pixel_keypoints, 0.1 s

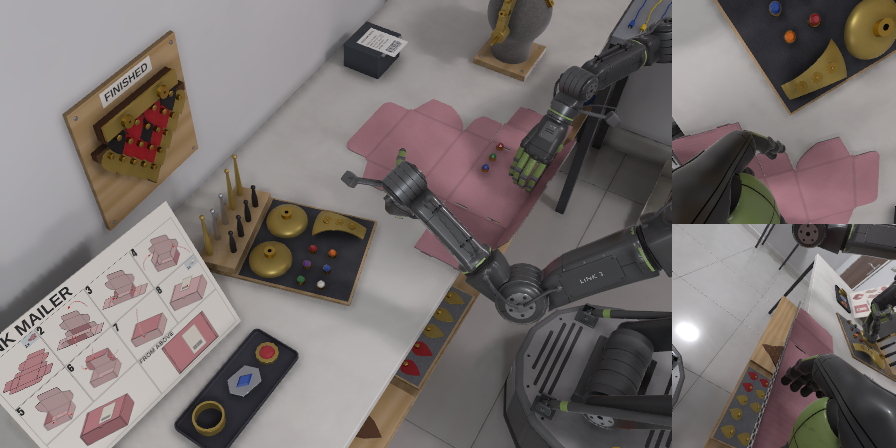R 462 -114 1677, -6 61 79, -61 60 -52, 78, tips 15 0 124, 21 93 125, 4 93 125, -12 93 122, -28 95 107. L 133 -94 1519, 15 -55 82, 4 -83 -56, 96, tips 15 12 123, 24 -105 124, 7 -106 125, -10 -40 66, -21 -39 60. Base. Camera 1262, 0 -63 -77

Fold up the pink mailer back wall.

R713370500709406501687444499t500500500i500500500m500500500r500500500l500500500 L556487510564405510559475509t500500500i500500500m500500500r500500500l500500500 B500500500
